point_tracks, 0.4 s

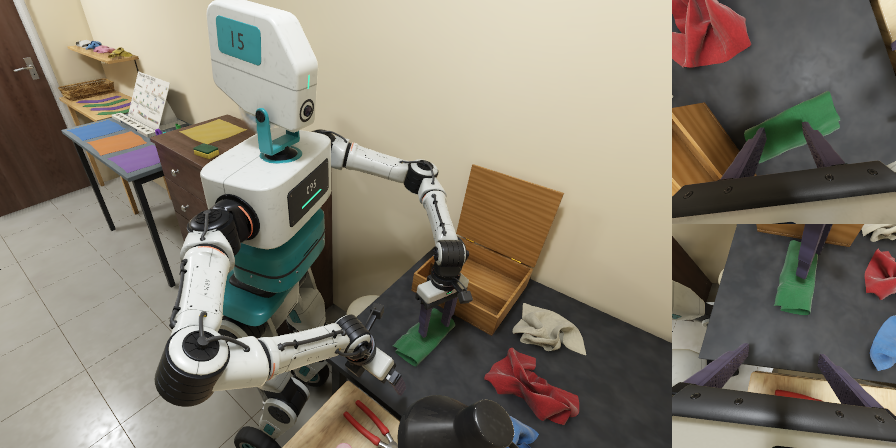R 101 360 925, 28 57 77, 74 39 -55, 128. L 271 282 1044, 1 82 57, -89 26 -37, 67. Base. Camera 883, 0 -82 -58
0: (365.5, 355.7, 0.833)
1: (353.2, 352.9, 0.966)
2: (401.7, 389.5, 0.884)
10: (440.0, 294.2, 0.975)
11: (420.5, 331.0, 1.028)
12: (445.8, 319.6, 1.060)
base: (0.000, 0.000, 0.000)

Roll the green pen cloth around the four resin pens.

10: (439.3, 294.0, 0.975)
11: (417.1, 327.5, 1.037)
12: (448.0, 322.5, 1.051)
